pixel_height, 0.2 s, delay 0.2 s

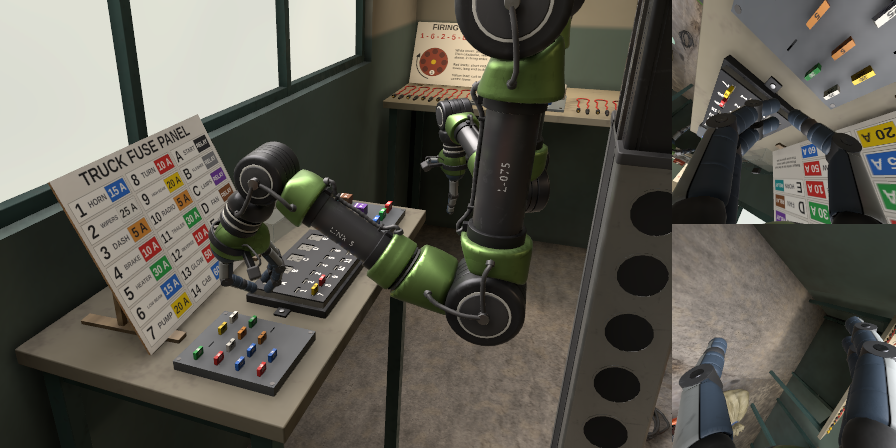R 282 570 1520, -12 78 61, -31 -61 73, 126, tips 0 -75 146, 12 74 147, -12 74 147. L -130 494 862, 15 90 41, -94 25 -22, 8, tips 0 13 145, 12 -13 146, -12 -12 146. Base. Camera 572, 0 41 91, 100 0 0

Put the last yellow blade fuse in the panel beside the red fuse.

R439185002i500500500m500500500 L219307060496504495501t500500499i500500500m500500500 B500500500
